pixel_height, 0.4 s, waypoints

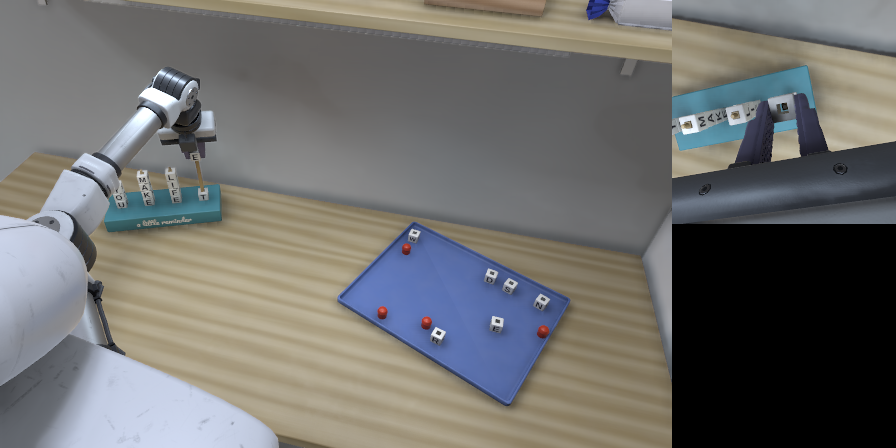R -300 694 975, -7 91 41, 99 0 16, 21. Base. Camera 867, 1 68 73, 100 -2 0

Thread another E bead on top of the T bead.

R194154165500500500479 B500500500
